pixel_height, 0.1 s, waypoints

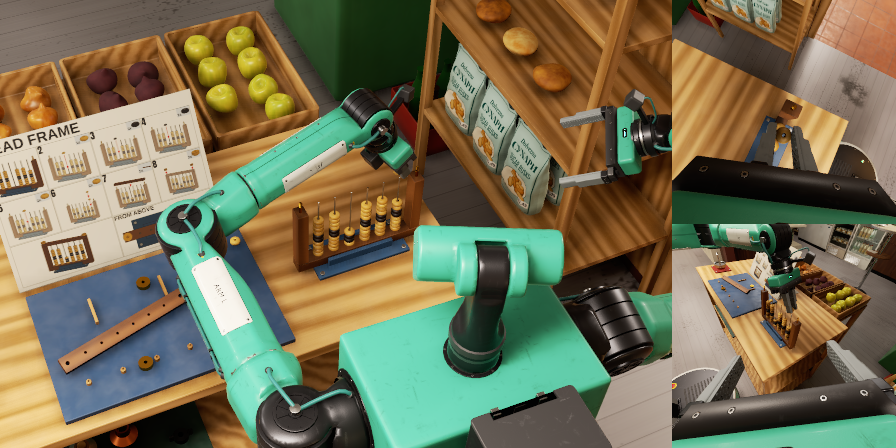R 426 1229 1244, -84 50 22, 11 -25 96, 110. L 148 1377 1346, 34 90 28, 64 0 -77, 20. Base. Camera 1588, 2 75 66, 100 -2 0

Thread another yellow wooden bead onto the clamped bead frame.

R567151359500500500500 L400168202500500500497 B500500499
